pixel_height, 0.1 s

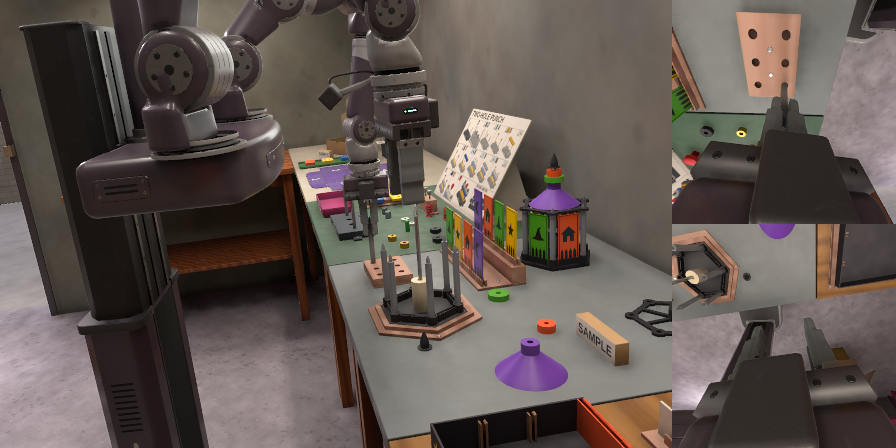R 74 179 760, 0 100 0, 15 0 -99, 52. L 36 373 1251, 0 100 0, -100 0 3, 10. Base. Camera 475, -3 27 96, 99 11 0

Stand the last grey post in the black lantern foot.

R405189297 L369222115500500500490 B500500500
